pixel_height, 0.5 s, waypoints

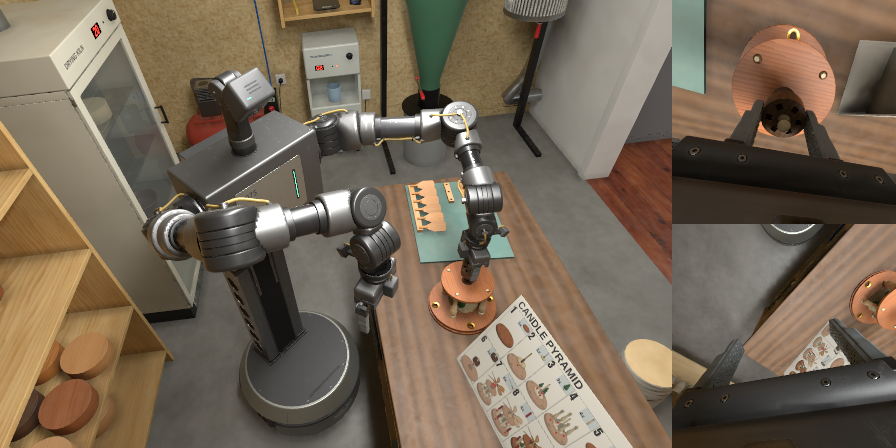R 27 798 530, 0 100 0, 48 0 87, 110. L 325 1021 795, 0 100 0, 9 0 -100, 51. Base. Camera 1219, -6 71 71, 100 8 0

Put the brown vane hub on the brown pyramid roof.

R375305421 L469269198500500500490 B500500500
